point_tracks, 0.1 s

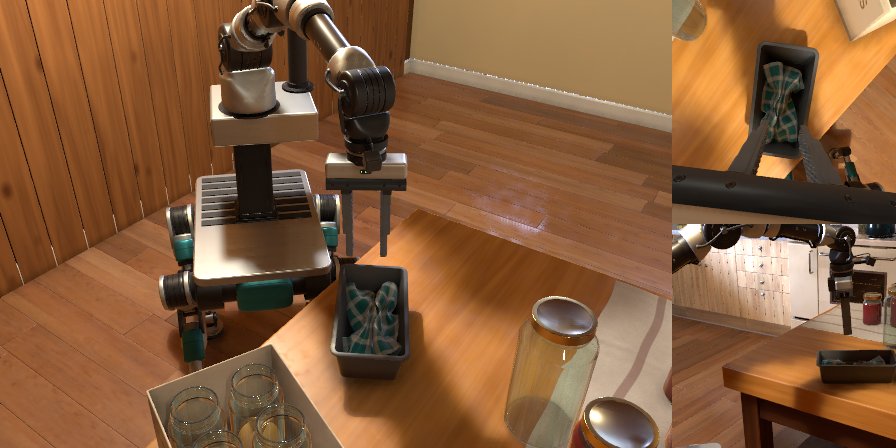R 53 40 1063, 3 88 47, -100 -2 9, 46. Camera 1540, 1 -84 -55
0: (365.4, 182.8, 1.007)
1: (384.9, 246.8, 1.060)
2: (346.5, 246.1, 1.066)

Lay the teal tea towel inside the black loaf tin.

0: (363.1, 168.0, 1.002)
1: (382.6, 233.0, 1.056)
2: (344.1, 232.2, 1.062)
